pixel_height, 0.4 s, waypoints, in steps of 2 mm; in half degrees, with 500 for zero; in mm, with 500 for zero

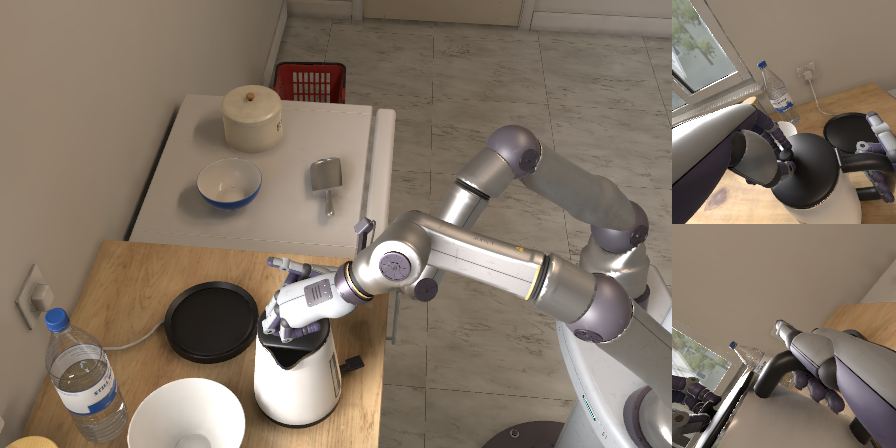R -92 1054 772, -55 -5 -84, -84 1 55, 0, tips 70 107 86, 22 32 74, 5 27 66, -11 22 59. L -64 982 693, -17 97 15, 96 12 25, 13, tips 16 -41 136, 24 -73 138, 5 -67 137, -11 -30 86. Camera 2115, 0 73 68, 100 0 0

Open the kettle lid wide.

R282315526506500499500t500499502i500500494m500503494r500503493 L295320571488500502488t505464482i498522492m500517491r500502492
